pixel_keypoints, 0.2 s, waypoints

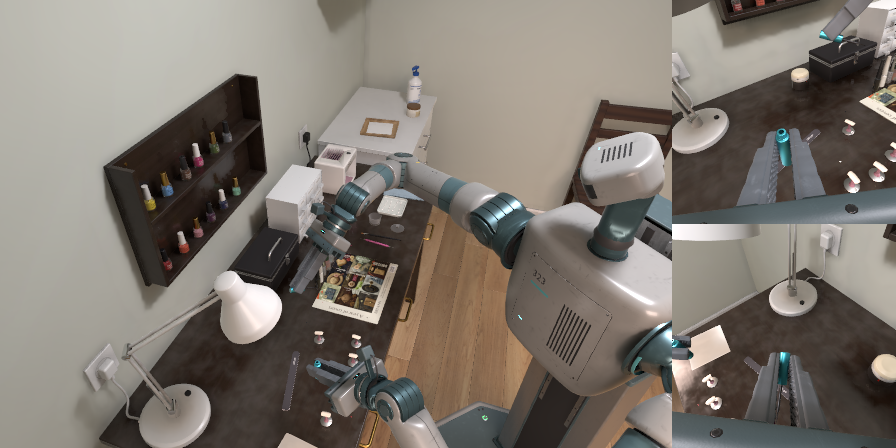R -97 156 1173, -54 84 5, -48 -35 80, 12. L -45 325 1055, -62 0 78, 70 -44 56, 15. Camera 1094, 0 -79 -62

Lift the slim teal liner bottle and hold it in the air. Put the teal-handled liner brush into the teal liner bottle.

R487546468462611447456605441 L510735469482706472473717476
